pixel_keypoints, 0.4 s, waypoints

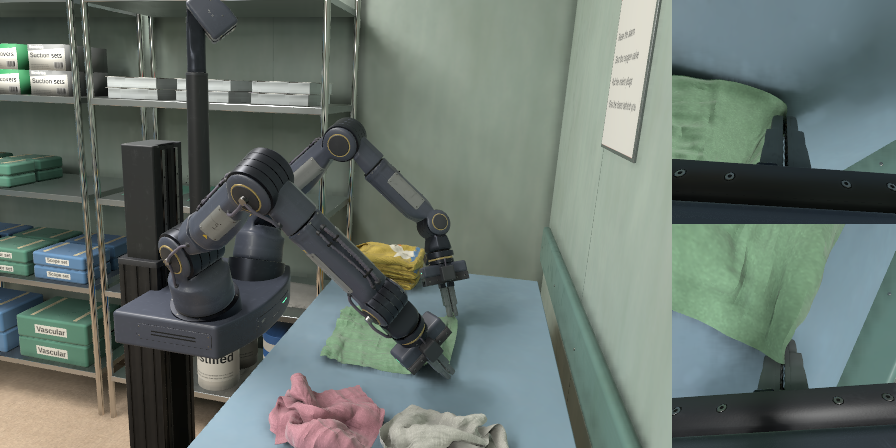R 220 293 1118, 60 68 43, 69 -71 16, 2. L 289 219 1393, 18 97 -15, 98 -17 10, 2. Base. Camera 1409, 3 -97 -24

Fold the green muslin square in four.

R576664500602728498615705501 L604559500619627500609630500 B500500500
